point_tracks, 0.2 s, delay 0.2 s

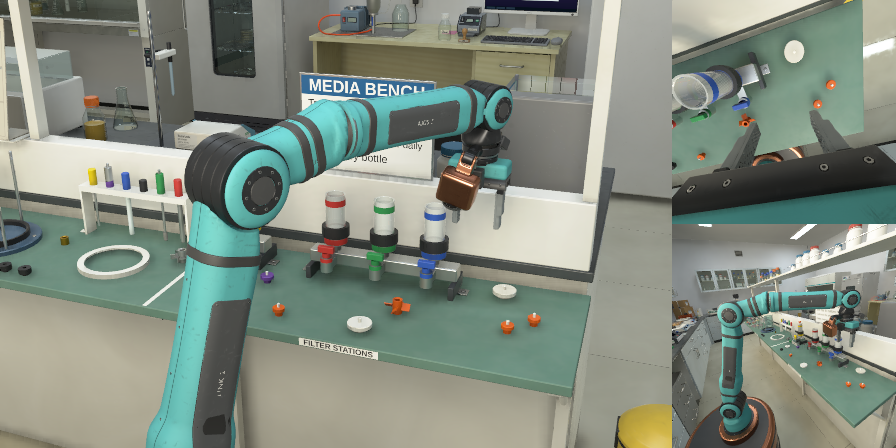R 271 -10 1564, 1 92 39, 91 15 -38, 70. Camera 796, -1 -92 -38
0: (479.4, 158.6, 1.518)
1: (453.0, 214.5, 1.581)
2: (498.5, 221.5, 1.547)

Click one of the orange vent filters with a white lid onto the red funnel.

0: (508.2, 217.8, 1.486)
1: (481.4, 271.5, 1.554)
2: (526.7, 282.1, 1.510)
